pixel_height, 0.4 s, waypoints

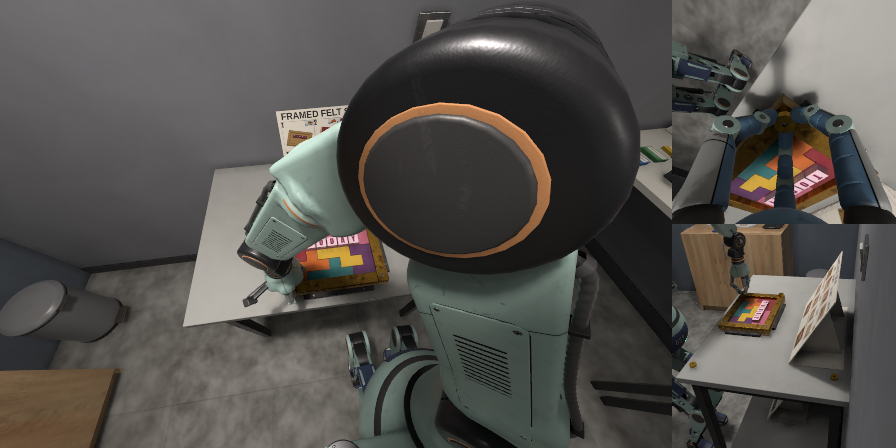R -123 608 179, 0 100 0, -30 0 95, 18, tips 0 -17 146, 16 7 146, -14 10 146. Base. Camera 656, 0 85 53, 100 0 0

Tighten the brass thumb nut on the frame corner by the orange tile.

R289285051500555501497t500526484i466486475m528477476 B500500500
